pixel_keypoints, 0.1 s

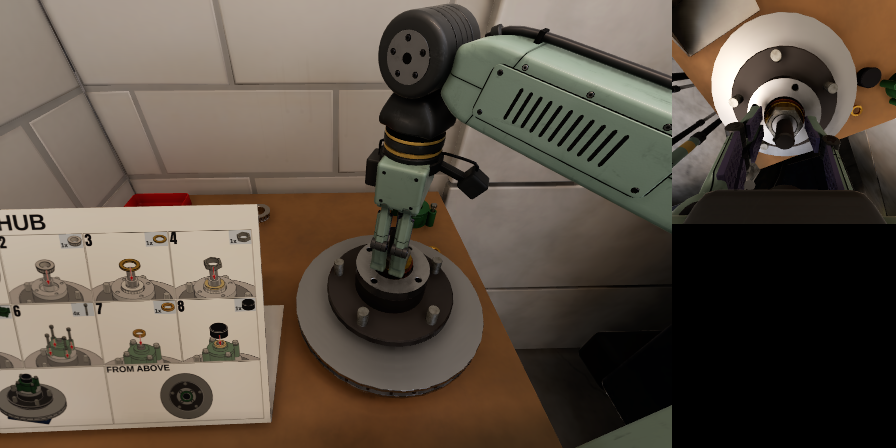R 83 32 440, 0 76 65, 42 -59 69, 54. Base. Camera 489, 0 -76 -64

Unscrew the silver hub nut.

R570422500539550520576516482 B500500500
